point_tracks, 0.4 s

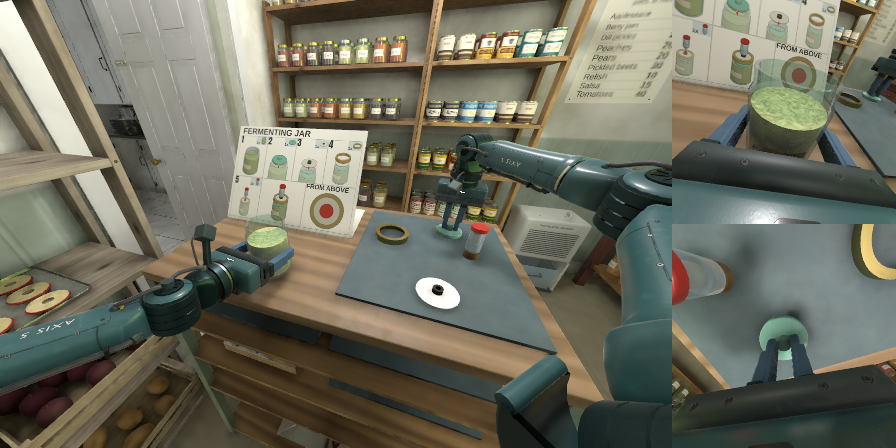R 320 2 627, -1 87 50, -89 -24 39, 19. L -145 53 497, 41 -31 86, 91 21 -36, 87. Base. Head -24 29. Camera 344, 0 -87 -49
0: (462.0, 182.7, 0.567)
1: (457.0, 225.3, 0.619)
2: (442.0, 222.1, 0.635)
10: (224.5, 274.2, 0.394)
11: (289.7, 253.3, 0.478)
12: (251.0, 241.3, 0.517)
base: (0.000, 0.000, 0.000)
head: (-0.425, 0.510)

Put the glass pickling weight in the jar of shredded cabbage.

0: (456.9, 169.5, 0.538)
1: (448.4, 214.8, 0.593)
2: (440.1, 213.1, 0.601)
10: (224.4, 274.2, 0.394)
11: (287.8, 252.7, 0.480)
12: (252.7, 241.8, 0.515)
head: (-0.423, 0.510)
